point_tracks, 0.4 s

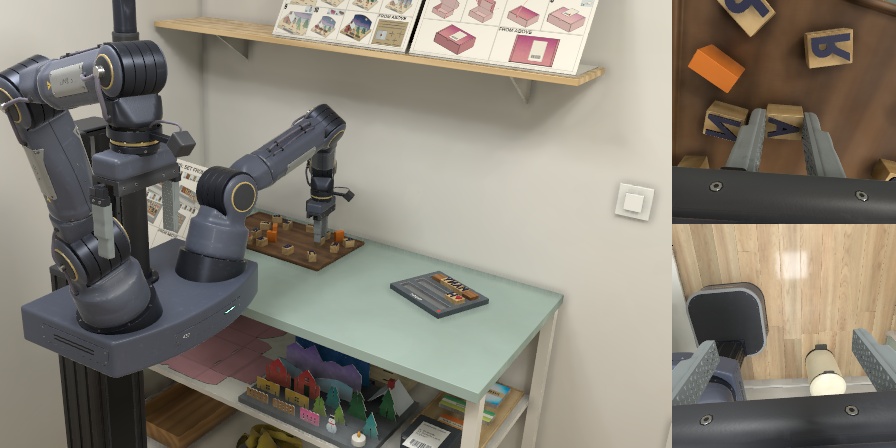R -266 14 1017, -5 93 36, -51 29 -81, 110. L -48 38 2289, -4 93 35, -40 31 -86, 29. Base. Camera 892, 5 -93 -36
0: (134.7, 147.9, 0.974)
1: (171.7, 219.7, 1.070)
2: (102.7, 248.5, 0.964)
10: (320.7, 198.3, 2.247)
11: (315.9, 238.1, 2.268)
12: (322.6, 232.8, 2.311)
base: (0.000, 0.000, 0.000)

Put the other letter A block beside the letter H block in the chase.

0: (134.7, 147.8, 0.973)
1: (171.7, 219.7, 1.070)
2: (102.7, 248.5, 0.964)
10: (320.8, 196.0, 2.245)
11: (316.6, 235.4, 2.270)
12: (322.2, 231.1, 2.305)
